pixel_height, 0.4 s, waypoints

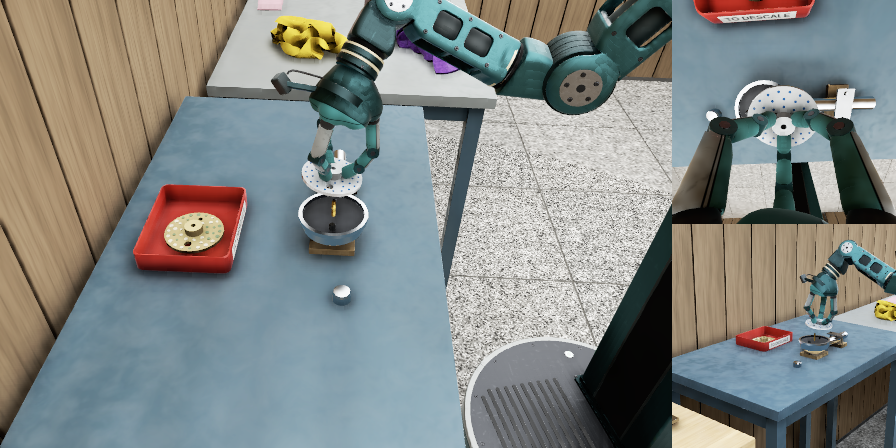R 7 487 698, -13 99 2, 58 6 82, 21, tips 0 -19 151, 16 9 152, -16 9 152. Base. Camera 606, 1 65 76, 100 -2 0

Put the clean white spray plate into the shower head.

R334183111498493485486t500517491i481486488m519487489 B500500500
